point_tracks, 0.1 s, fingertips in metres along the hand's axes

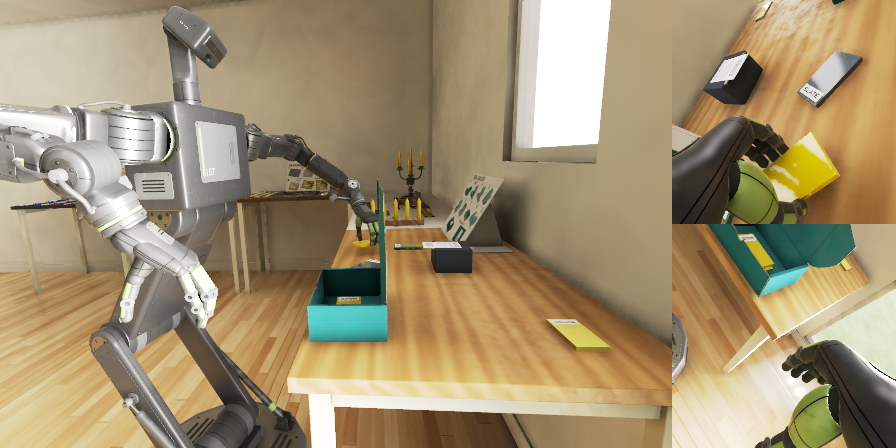R -247 129 505, -14 98 13, 94 9 32, 83, tips 15 -3 125, 21 96 126, 4 96 125, -13 96 122, -27 97 106. L 117 63 1335, 4 98 17, -60 -11 79, 53, tips 16 -15 124, 21 -83 125, 4 -82 126, -12 -82 122, -28 -78 109. Base. Camera 360, -4 -98 -18
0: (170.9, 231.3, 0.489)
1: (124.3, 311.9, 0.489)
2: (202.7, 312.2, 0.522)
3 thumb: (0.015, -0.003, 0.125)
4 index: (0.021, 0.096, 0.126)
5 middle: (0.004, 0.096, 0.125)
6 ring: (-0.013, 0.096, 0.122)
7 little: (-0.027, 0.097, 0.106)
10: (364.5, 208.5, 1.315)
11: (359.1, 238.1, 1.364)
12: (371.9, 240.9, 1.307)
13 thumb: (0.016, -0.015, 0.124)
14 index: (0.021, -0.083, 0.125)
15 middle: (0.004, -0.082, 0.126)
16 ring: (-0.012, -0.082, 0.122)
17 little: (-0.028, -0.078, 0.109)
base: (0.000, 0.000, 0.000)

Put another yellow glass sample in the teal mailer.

0: (171.3, 231.3, 0.489)
1: (124.8, 311.9, 0.489)
2: (203.0, 312.2, 0.522)
3 thumb: (0.015, -0.002, 0.125)
4 index: (0.021, 0.096, 0.125)
6 ring: (-0.012, 0.096, 0.122)
10: (364.7, 207.5, 1.313)
11: (360.6, 237.4, 1.357)
12: (370.8, 239.6, 1.311)
13 thumb: (0.016, -0.031, 0.122)
14 index: (0.021, -0.075, 0.125)
15 middle: (0.004, -0.075, 0.125)
16 ring: (-0.012, -0.081, 0.121)
17 little: (-0.028, -0.079, 0.109)
